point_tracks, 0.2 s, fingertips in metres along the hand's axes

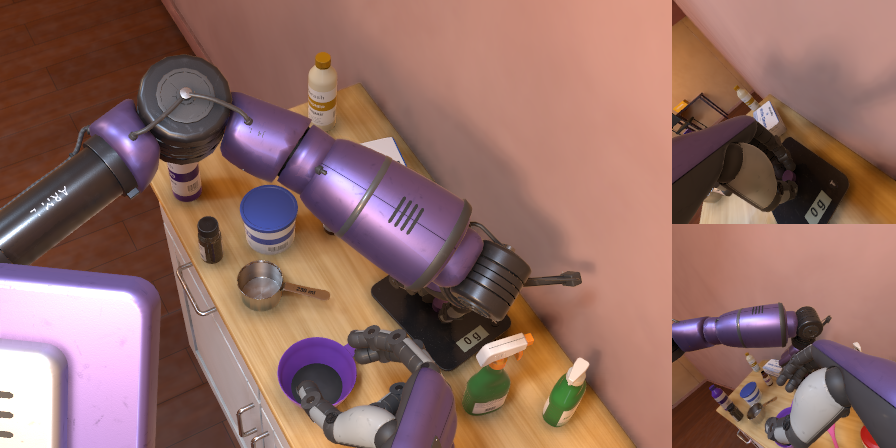R 5 198 1254, -60 -23 77, 74 -53 42, 70, tips 26 34 218, 42 130 219, 11 130 219, -17 70 116, -37 69 104. L 179 128 1576, -2 59 81, 31 77 -56, 18, tips 26 -58 218, 42 -103 219, 11 -103 219, -18 -76 97, -39 -74 89. Camera 1388, 2 -59 -81
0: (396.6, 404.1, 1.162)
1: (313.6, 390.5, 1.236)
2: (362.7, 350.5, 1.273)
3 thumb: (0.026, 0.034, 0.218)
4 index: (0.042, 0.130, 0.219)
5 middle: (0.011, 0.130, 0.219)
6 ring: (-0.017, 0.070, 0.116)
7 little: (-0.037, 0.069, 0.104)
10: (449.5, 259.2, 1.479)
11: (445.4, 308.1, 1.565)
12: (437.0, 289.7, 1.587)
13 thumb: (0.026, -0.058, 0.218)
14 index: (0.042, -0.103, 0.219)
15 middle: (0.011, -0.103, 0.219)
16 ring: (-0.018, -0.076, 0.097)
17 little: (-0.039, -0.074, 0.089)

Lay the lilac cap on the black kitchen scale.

0: (396.6, 404.0, 1.162)
1: (313.6, 390.4, 1.236)
2: (362.7, 350.5, 1.273)
6 ring: (-0.017, 0.070, 0.115)
10: (449.1, 260.5, 1.484)
11: (443.4, 305.5, 1.574)
12: (438.4, 294.5, 1.587)
13 thumb: (0.027, -0.069, 0.215)
14 index: (0.041, -0.097, 0.217)
15 middle: (0.010, -0.098, 0.218)
17 little: (-0.038, -0.074, 0.088)
